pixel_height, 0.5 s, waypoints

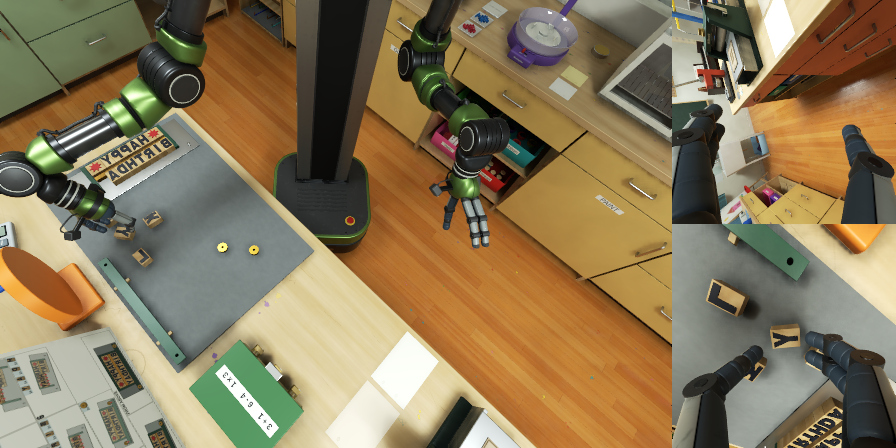R -472 801 328, 0 100 0, -100 0 10, 46, tips 0 -32 145, 12 31 147, -12 31 147. L 381 693 305, 15 62 -77, -11 78 61, 126, tips 0 75 145, 12 -74 147, -12 -74 147. Base. Camera 869, 10 91 41, 99 -10 0

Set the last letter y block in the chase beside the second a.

R122231035500499500499t500500500 L461231176i500500500m500500500 B500500500
